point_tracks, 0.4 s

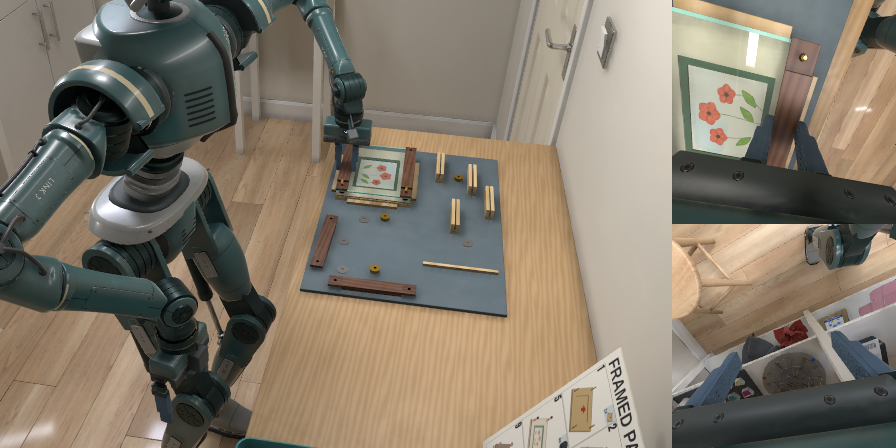R -261 286 1225, -4 79 61, 35 -56 75, 110. L 26 -145 1737, -3 79 61, -99 -11 9, 27. Base. Camera 1003, 4 -79 -61
0: (177.3, 340.4, 1.152)
1: (164.3, 417.2, 1.176)
2: (202.4, 361.8, 1.274)
10: (347.4, 121.0, 1.664)
11: (336.0, 163.0, 1.740)
12: (355.0, 164.9, 1.735)
base: (0.000, 0.000, 0.000)

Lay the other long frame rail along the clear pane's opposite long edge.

0: (177.6, 340.4, 1.152)
1: (164.5, 417.2, 1.176)
2: (202.6, 361.8, 1.274)
10: (347.3, 121.3, 1.665)
11: (333.0, 163.0, 1.741)
12: (358.0, 165.4, 1.735)
